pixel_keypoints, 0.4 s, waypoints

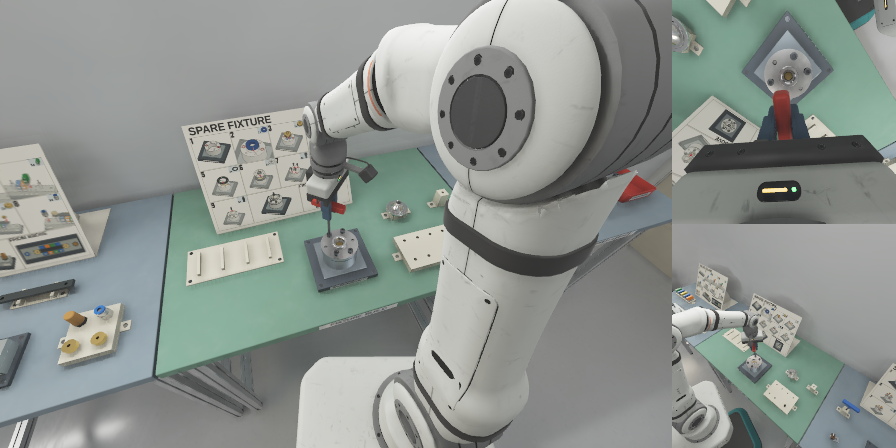R -15 -30 647, 0 65 76, -41 69 -60, 17. Camera 1489, 0 -65 -76

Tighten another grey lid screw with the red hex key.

R491414490496473481489479503
